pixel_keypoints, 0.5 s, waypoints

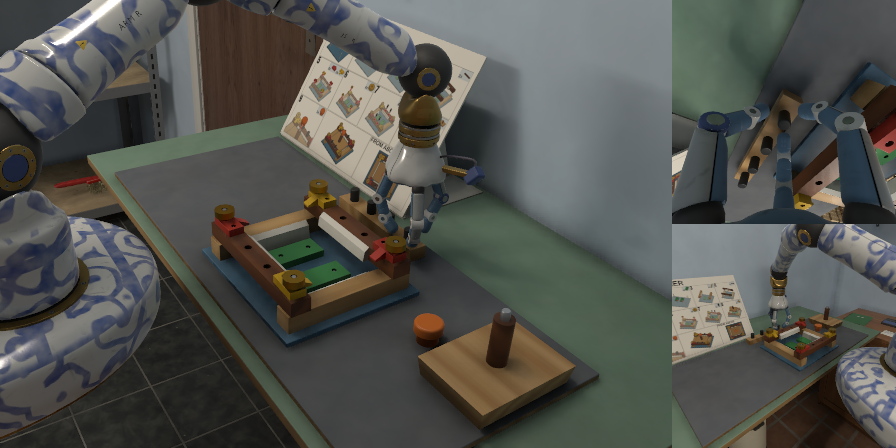R 114 8 1085, -3 86 50, -85 24 -47, 39, tips 0 -28 146, 24 13 146, -24 13 147. Base. Camera 609, 3 -86 -51

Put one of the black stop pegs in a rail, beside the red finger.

R579401500584500497560511502t500507500i495497500m506497500
